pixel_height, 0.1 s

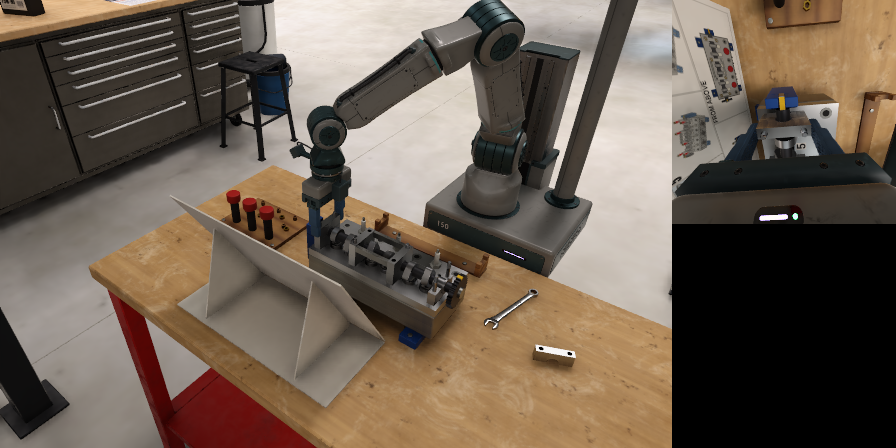R -17 632 894, 0 100 0, 61 0 79, 71. Base. Camera 783, 0 58 81, 100 0 0

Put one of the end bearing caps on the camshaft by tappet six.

R327222150500500500513 B500500500
